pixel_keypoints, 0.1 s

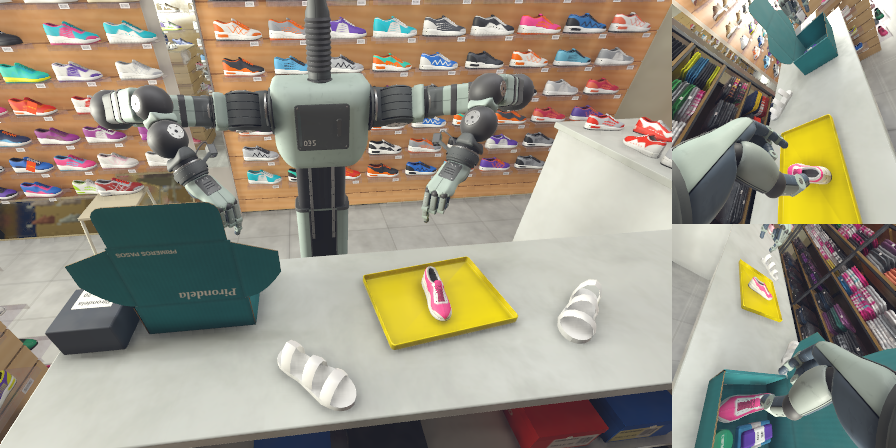R -226 5 674, 2 80 60, 84 32 -45, 21, tips 13 16 104, 12 63 106, 5 36 62, -8 34 56. L 216 -25 706, 1 81 59, 70 -43 57, 27, tips 12 -12 104, 13 -67 105, 5 -37 62, -9 -34 55. Base. Camera 586, -1 -81 -59

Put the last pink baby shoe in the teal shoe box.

R380426501388497499399505503t500500500i500500500m500500500r500500500 L606408501601475498591487504t500500500i500499500m500500500r500500499 B507556500
